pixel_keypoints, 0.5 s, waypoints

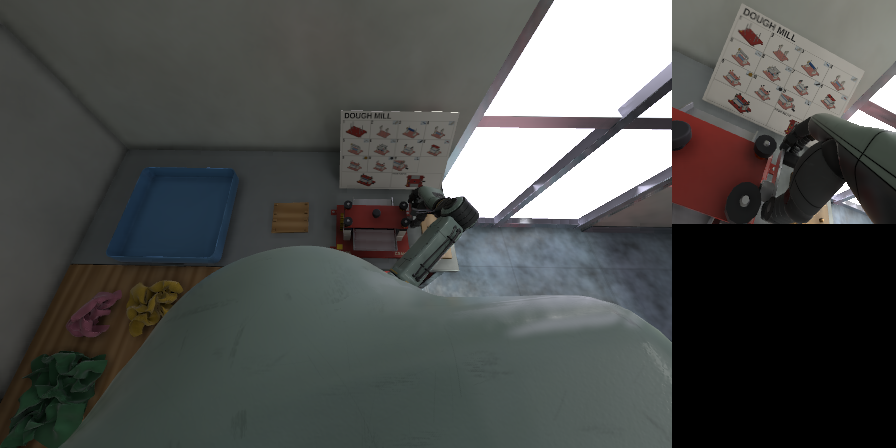R 277 -43 919, -17 42 89, 15 -88 45, 80, tips 19 6 149, 30 104 150, 9 106 150, -13 52 67. Base. Camera 1699, 0 -45 -89

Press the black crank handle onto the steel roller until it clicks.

R592454499575501496575461501t500499500i500501500m500501500r500500500 B500500500
